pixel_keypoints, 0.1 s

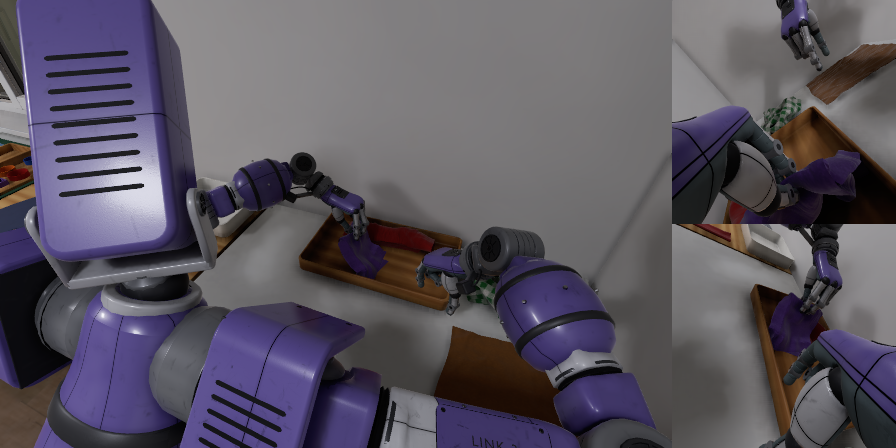R 202 144 713, 3 79 62, -51 -52 69, 46, tips 15 5 124, 15 88 126, 6 43 74, -10 41 66. L 54 26 927, 32 83 47, -84 2 54, 0, tips 15 -36 125, 25 -50 125, 8 -51 125, -10 -43 56. Base. Camera 1468, -3 -79 -61

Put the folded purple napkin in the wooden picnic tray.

Rt500501500i500500500m500500500r500500500 L501458509512515508518515508t503477491i496510495m497511494r500500500 B500500500
